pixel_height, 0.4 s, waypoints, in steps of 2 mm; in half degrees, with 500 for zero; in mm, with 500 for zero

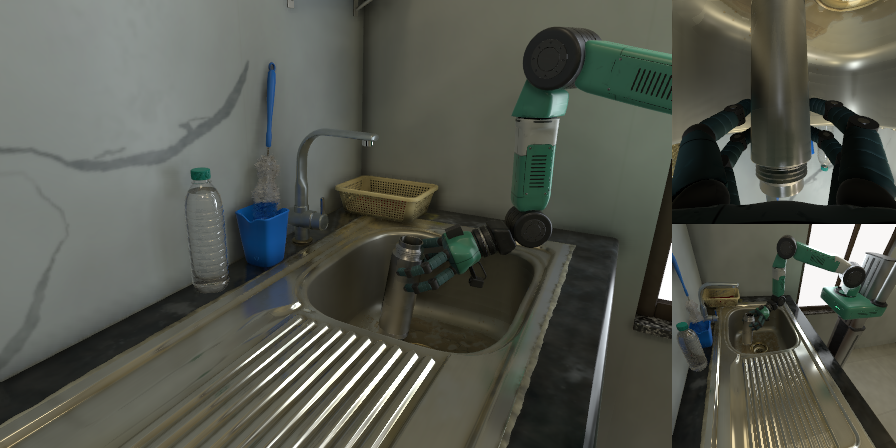R 140 415 887, -91 42 6, -5 4 -100, 58, tips 19 -40 146, 18 33 146, -18 31 146, -18 -38 146. Camera 1191, 0 33 94, 100 0 0

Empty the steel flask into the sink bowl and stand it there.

R405272387500500500486t500532491i500453479m500455479r500553478
